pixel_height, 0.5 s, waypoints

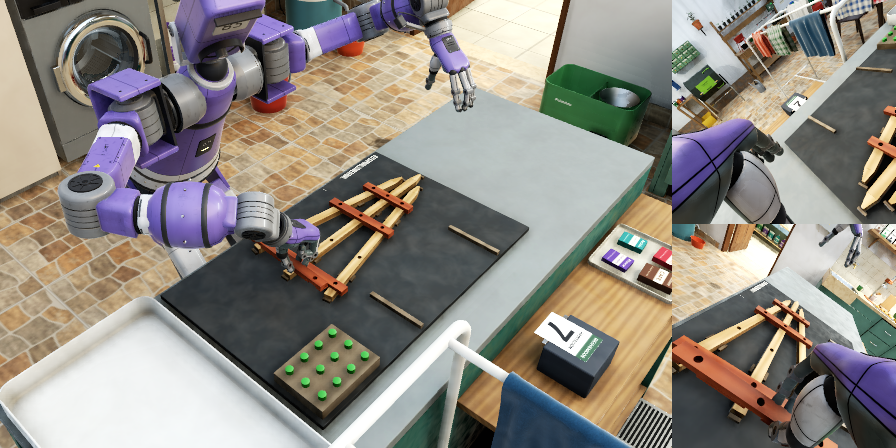R -81 923 952, 0 100 0, 70 0 72, 15, tips 15 30 124, 24 60 125, 6 60 125, -10 41 58. L 253 778 1363, 0 100 0, -54 0 84, 96, tips 15 12 123, 21 -106 124, 4 -106 125, -13 -107 122. Base. Camera 1007, 0 65 76, 100 0 0

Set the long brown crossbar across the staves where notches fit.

R326236085500500500485t502519494i499492497m500490496r500501498 L443094229 B500500500
